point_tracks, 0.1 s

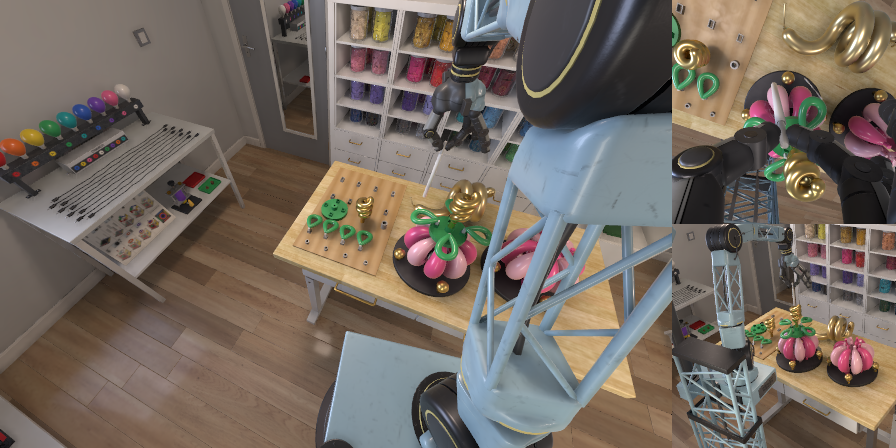R 303 -224 707, 11 60 79, 99 -6 -8, 2, tips 0 -15 175, 30 94 176, 0 11 177, -30 100 175. Base. Camera 848, 0 -61 -79
0: (455.7, 100.2, 0.611)
1: (439.9, 142.9, 0.708)
2: (448.1, 142.2, 0.706)
3: (0.000, -0.015, 0.175)
4: (0.030, 0.094, 0.176)
5: (0.000, 0.011, 0.177)
6: (-0.030, 0.100, 0.175)
base: (0.000, 0.000, 0.000)

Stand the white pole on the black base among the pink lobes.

0: (486.2, 85.1, 0.572)
1: (466.0, 132.7, 0.667)
2: (473.9, 132.0, 0.665)
3: (0.000, -0.005, 0.171)
5: (0.000, -0.004, 0.171)
6: (-0.030, 0.099, 0.175)
